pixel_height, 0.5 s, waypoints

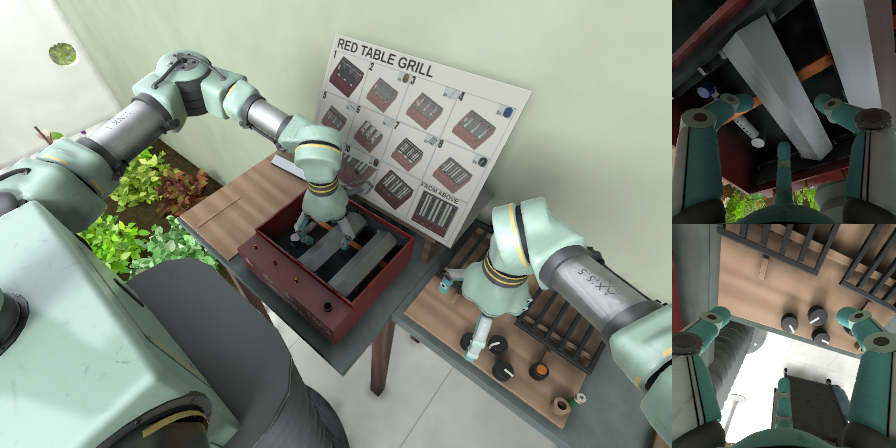R 212 576 256, 0 100 0, 61 0 -79, 127, tips 0 -72 146, 62 36 146, -62 36 147. L -56 594 470, -1 100 2, 73 2 -68, 77, tips 0 47 147, 40 -23 146, -40 -23 146. Base. Camera 676, -5 77 64, 100 7 0

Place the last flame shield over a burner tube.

R476315101500500500501t500501500i500500500m500500500 L305210125500469499504t500502500i502499500m498499500
